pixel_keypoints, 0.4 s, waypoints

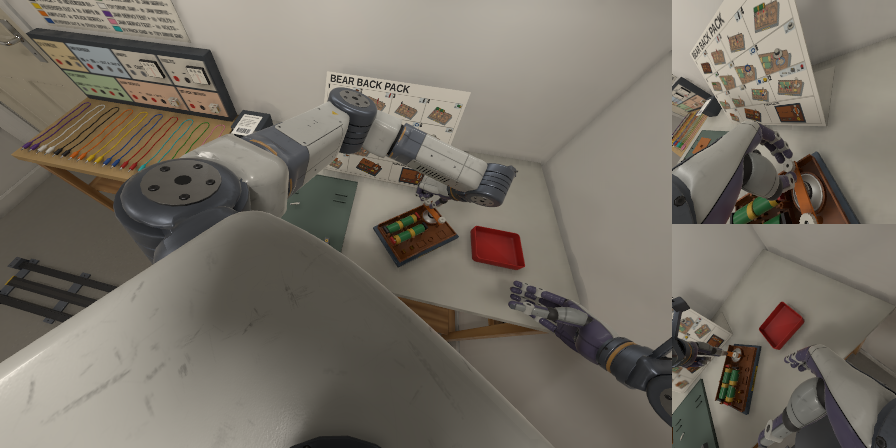R 381 150 470, -74 -26 62, 66 -10 75, 96, tips 15 -12 123, 21 106 124, 4 106 125, -13 107 122, -28 104 102. L 283 -71 682, 0 49 87, 44 78 -44, 19, tips 15 -30 124, 23 -64 125, 7 -64 125, -10 -40 66, -22 -39 60. Base. Head 47 60. Camera 629, 0 -49 -87

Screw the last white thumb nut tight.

R762651503678620501680592502t500500500i500500500r500500500l500500500 L608425504594470507588459501t500500500i500507500m500508500r500499499l500500499 B500500500
